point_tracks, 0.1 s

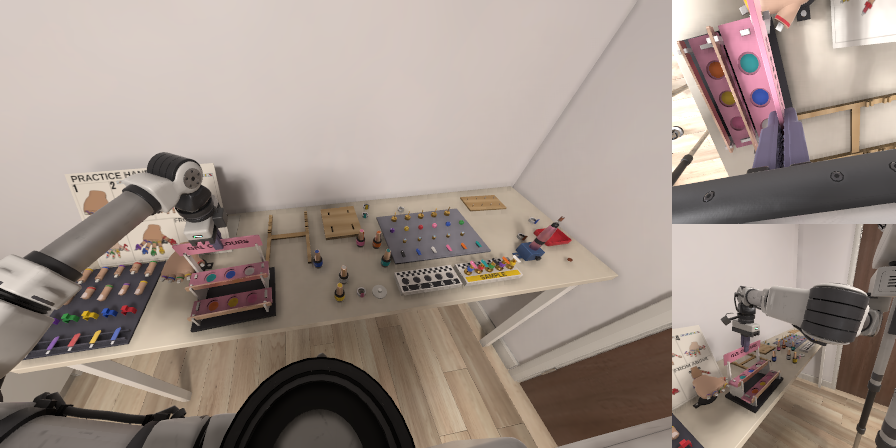R -304 50 579, -6 63 77, -20 -77 61, 3. Base. Head -10 45. Camera 627, 0 -71 -71
0: (198.7, 211.1, 0.487)
1: (217.0, 246.1, 0.572)
2: (218.1, 238.7, 0.586)
base: (0.000, 0.000, 0.000)
head: (-0.175, 0.784)

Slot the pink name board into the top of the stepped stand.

0: (201.3, 210.2, 0.500)
1: (218.1, 246.5, 0.580)
2: (219.1, 240.5, 0.594)
